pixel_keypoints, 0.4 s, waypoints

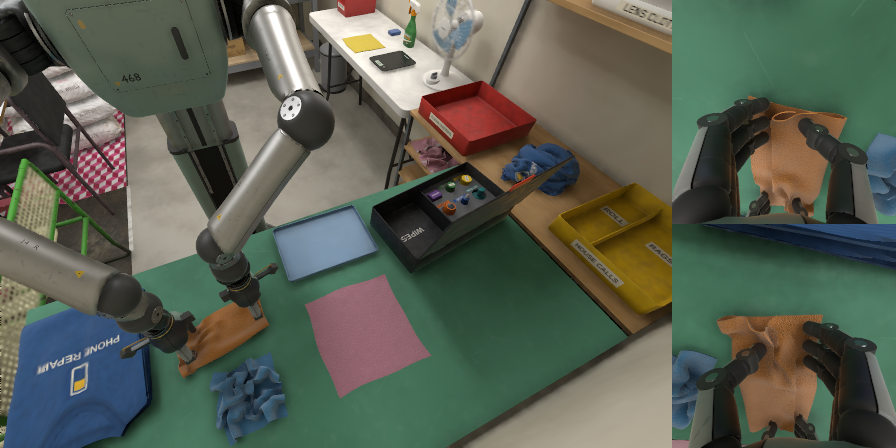R -375 304 767, -1 58 81, -62 -64 46, 41, tips 0 -30 145, 23 30 147, 0 29 147, -23 30 147. L -226 220 828, 0 59 81, 53 69 -50, 32, tips 0 26 145, 23 -25 147, 0 -24 146, -23 -24 146. Base. Camera 820, 0 -59 -81

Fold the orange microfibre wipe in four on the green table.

R331656500356690503348665497t500504500i500495500m500495500r500495500 L405592500420629503413610497t500495500i500506500m500504500r500505500 B500500500
